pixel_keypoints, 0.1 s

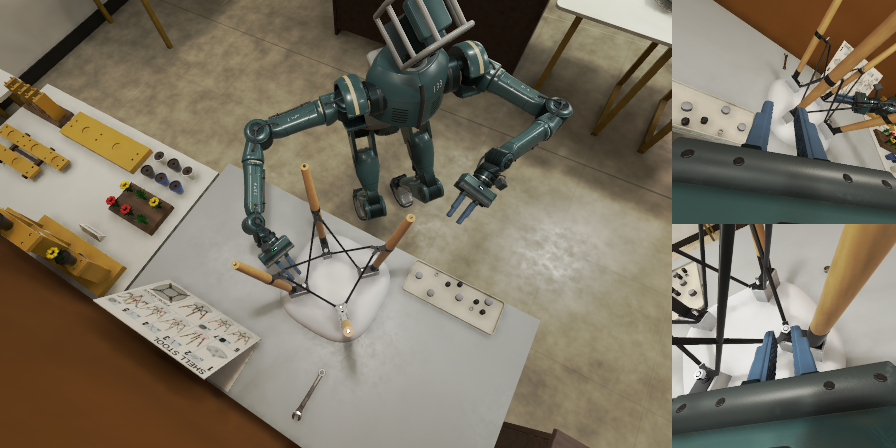R -135 162 1186, 60 78 18, -75 63 -21, 18. L 355 -22 1084, -59 81 6, -81 -58 -9, 26. Base. Camera 2003, -6 -40 -91

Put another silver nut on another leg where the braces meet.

R435531499462567500453578500 L635461536607503543619515539 B500500500
